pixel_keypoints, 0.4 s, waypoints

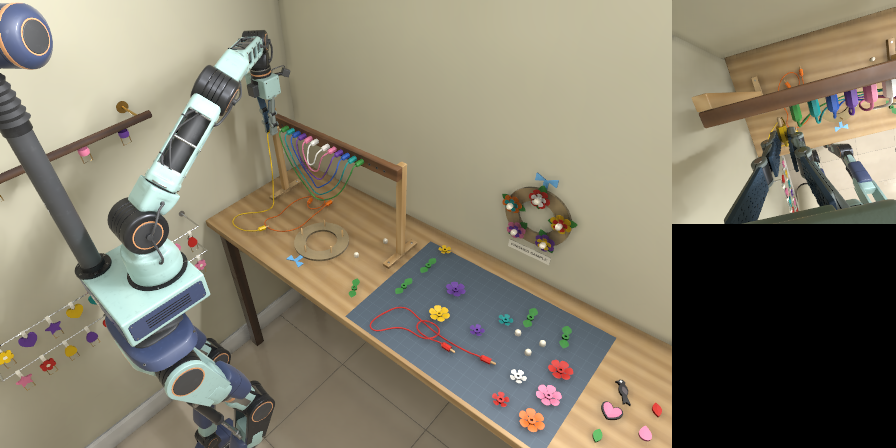R -214 -316 1599, 7 76 65, 72 41 -56, 14. Base. Camera 1123, -7 -76 -65

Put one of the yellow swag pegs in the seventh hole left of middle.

R429302502434352500438354504 B500500500
